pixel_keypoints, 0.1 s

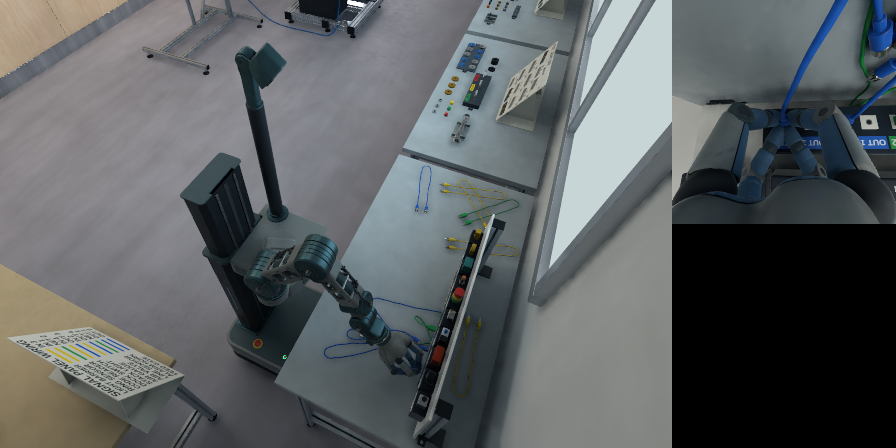R 254 466 1286, 66 70 29, 75 -62 -23, 7, tips 0 -18 156, 18 0 156, 0 8 153, -9 0 153. Base. Camera 1385, -1 -59 -81

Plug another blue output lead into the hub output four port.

R557682497578718496582714498t500525484i462500472m500471477r528500477 B500500500
